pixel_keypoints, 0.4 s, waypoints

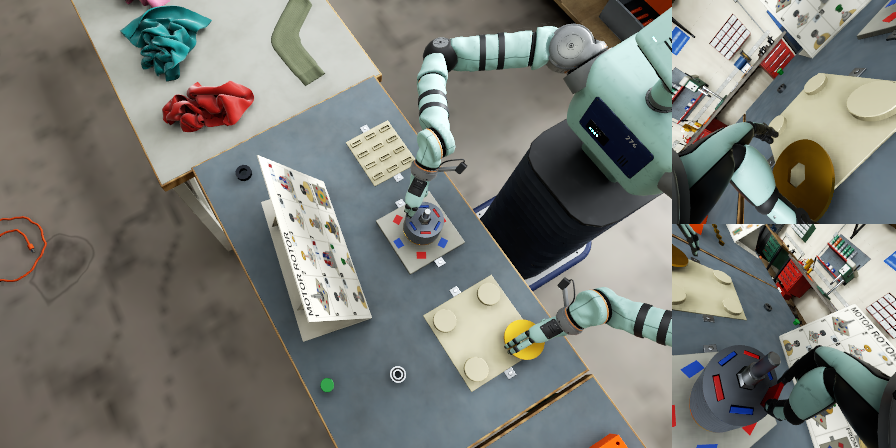R 199 -38 1227, 4 36 93, -50 81 -29, 12, tips 13 22 104, 13 56 105, 5 38 53. L 479 280 1193, -3 37 93, 87 -45 21, 81, tips 13 22 96, 17 -101 97, 3 -102 98. Base. Camera 1279, -4 -34 -94

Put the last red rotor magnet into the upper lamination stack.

R580450511577475509573484511t501511497i502489497m500500500 L710653500t500501501i500500500m500500500 B500500500
